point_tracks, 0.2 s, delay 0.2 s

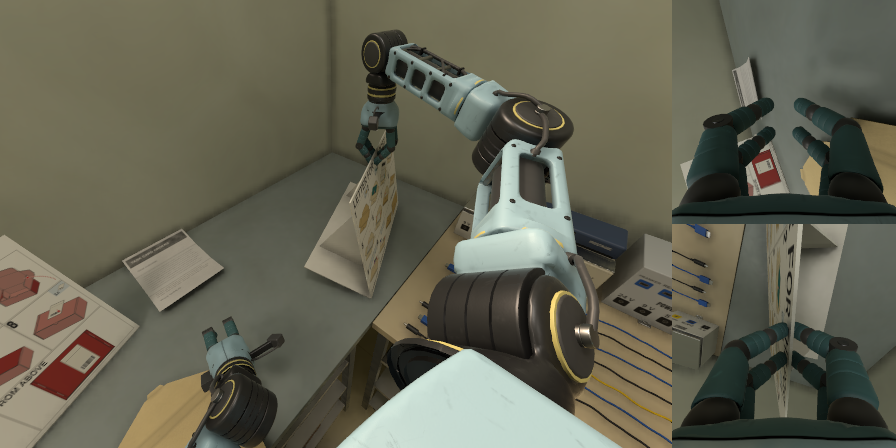R 102 -167 662, 4 75 67, -96 -16 24, 0, tips 19 -2 129, 19 12 130, -19 10 130, -19 -3 128. L -223 235 545, -46 -3 89, 32 92 20, 20, tips 19 18 131, 19 -18 131, -19 -18 131, -19 18 131. Base. Head -49 42. Camera 1411, 0 -74 -67
0: (379.7, 105.1, 0.582)
1: (380.2, 156.0, 0.660)
2: (372.2, 155.1, 0.665)
3: (0.019, -0.002, 0.129)
4: (0.019, 0.012, 0.130)
5: (-0.019, 0.010, 0.130)
6: (-0.019, -0.003, 0.128)
10: (232.5, 368.7, 0.439)
11: (229.3, 346.4, 0.549)
12: (221.3, 330.1, 0.541)
13: (0.019, 0.018, 0.131)
14: (0.019, -0.018, 0.131)
15: (-0.019, -0.018, 0.131)
16: (-0.019, 0.018, 0.131)
base: (0.000, 0.000, 0.000)
head: (-0.856, 0.740)

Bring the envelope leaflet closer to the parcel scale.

0: (350.4, 113.4, 0.614)
1: (360.5, 160.8, 0.686)
2: (353.0, 161.0, 0.692)
3: (0.019, 0.010, 0.123)
4: (0.019, -0.010, 0.118)
5: (-0.019, -0.009, 0.120)
6: (-0.019, 0.013, 0.119)
10: (232.8, 367.5, 0.440)
11: (229.6, 345.8, 0.551)
12: (221.6, 329.2, 0.543)
14: (0.019, -0.019, 0.130)
base: (0.000, 0.000, -0.001)
